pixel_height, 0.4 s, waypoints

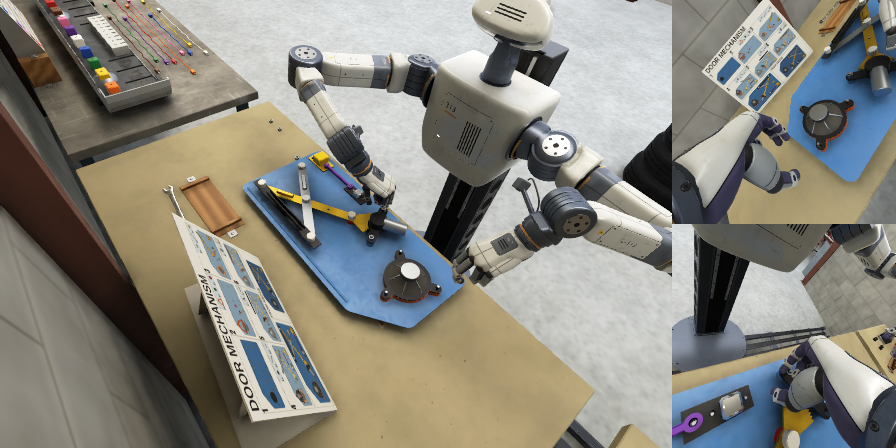R 162 764 714, 0 100 0, 99 0 -17, 13, tips 15 26 125, 16 65 125, 7 44 75, -10 40 66, -22 39 59. L 334 664 424, 0 100 0, 97 0 23, 47, tips 15 -16 124, 24 -78 125, 6 -78 125, -10 -41 66, -21 -39 60. Base. Camera 826, 5 77 63, 100 -6 0

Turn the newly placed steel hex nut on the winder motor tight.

R376204063500500500503t500500500i499507501m500500500r500500499l500500500 L472273162500500500499t500500500i500500500m500500500r500500500l500500500 B500500500
